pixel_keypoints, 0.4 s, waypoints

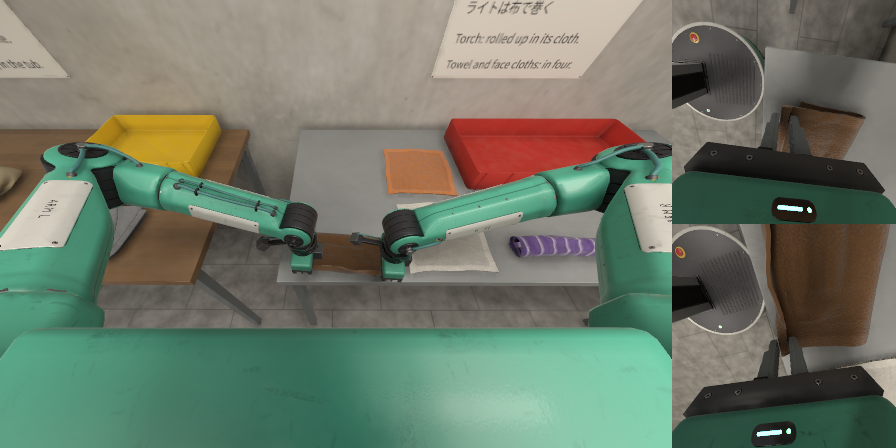R 135 134 623, 0 57 82, 7 -82 57, 15. L -79 118 637, 0 57 82, 7 -82 56, 15. Base. Head 0 55. Camera 626, 0 -57 -82

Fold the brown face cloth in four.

R558536450 L465526450 B500500500
